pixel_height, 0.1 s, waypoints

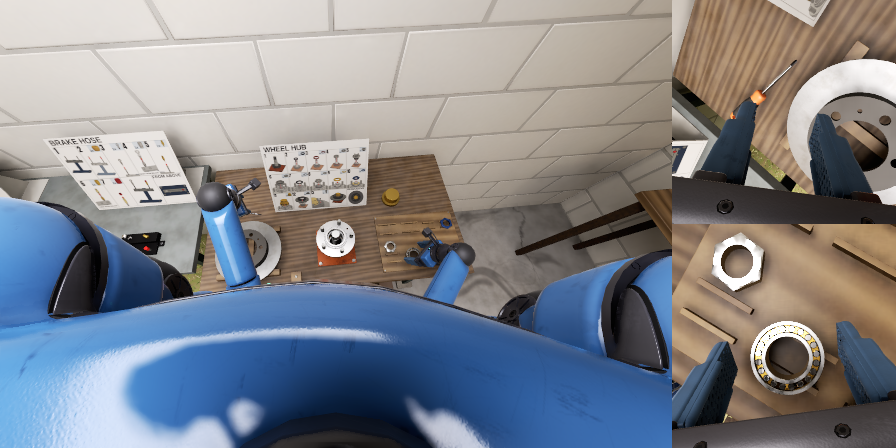R 316 870 255, -31 90 30, 70 0 72, 80. L -318 671 363, -12 91 40, 42 41 -81, 44. Base. Camera 917, 0 92 40, 100 0 0

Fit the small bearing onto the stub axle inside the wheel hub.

R413252038500498499500 L241204247 B500501500
